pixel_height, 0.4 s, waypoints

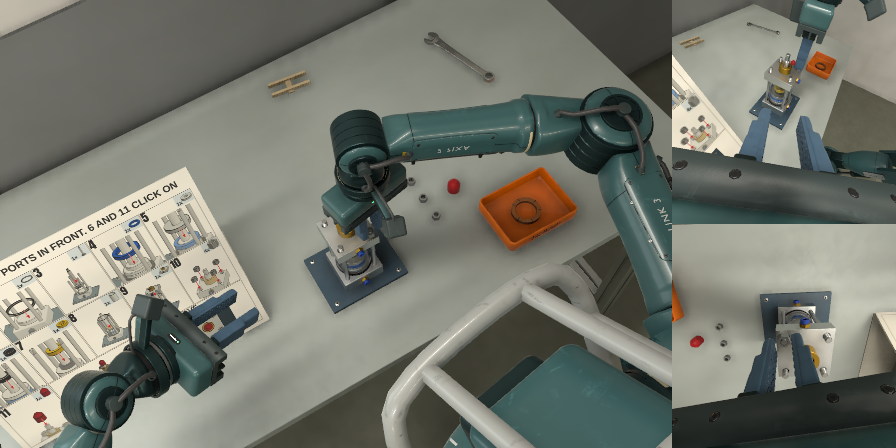R -47 854 455, -1 100 0, -77 -1 -64, 18. L -214 790 310, 58 47 66, 75 1 -66, 30. Base. Camera 1019, -10 88 47, 99 11 0

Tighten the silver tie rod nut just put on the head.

R369228155500480500500 L238308228 B500500500
